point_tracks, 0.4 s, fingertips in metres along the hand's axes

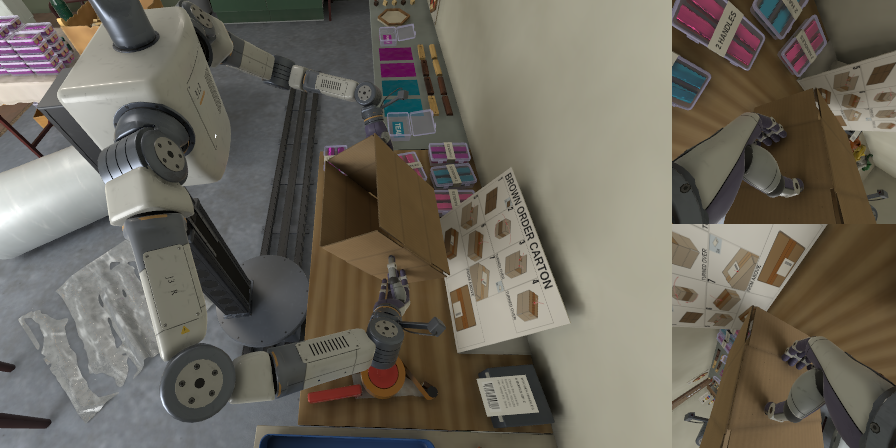R 147 107 791, 2 -85 53, 39 49 78, 69, tips 16 5 124, 21 90 125, 4 89 125, -12 90 121, -27 92 108. L 151 -178 969, -2 86 -50, -40 -47 -79, 69, tips 15 -5 125, 21 -89 126, 4 -90 125, -12 -90 122, -28 -92 108. Base. Camera 1719, -5 -56 -82
0: (399.3, 316.3, 0.727)
1: (390.5, 259.6, 0.756)
2: (399.7, 273.7, 0.825)
3 thumb: (0.016, 0.005, 0.124)
4 index: (0.021, 0.090, 0.125)
5 middle: (0.004, 0.089, 0.125)
6 ring: (-0.012, 0.090, 0.121)
7 little: (-0.027, 0.092, 0.108)
10: (383.2, 134.1, 1.029)
11: (381.3, 153.8, 0.933)
12: (389.6, 172.1, 1.004)
13 thumb: (0.015, -0.005, 0.125)
14 index: (0.021, -0.089, 0.126)
15 middle: (0.004, -0.090, 0.125)
16 ring: (-0.012, -0.090, 0.122)
17 little: (-0.028, -0.092, 0.108)
base: (0.000, 0.000, 0.000)

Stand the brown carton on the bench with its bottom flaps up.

0: (398.9, 314.8, 0.735)
1: (396.6, 258.4, 0.762)
2: (394.3, 273.4, 0.836)
3 thumb: (0.015, 0.005, 0.124)
4 index: (0.021, 0.089, 0.125)
7 little: (-0.027, 0.092, 0.109)
10: (386.6, 136.6, 1.031)
11: (388.9, 156.1, 0.933)
12: (387.5, 175.1, 1.008)
13 thumb: (0.018, -0.007, 0.125)
14 index: (0.021, -0.089, 0.125)
15 middle: (0.004, -0.089, 0.126)
17 little: (-0.028, -0.092, 0.109)
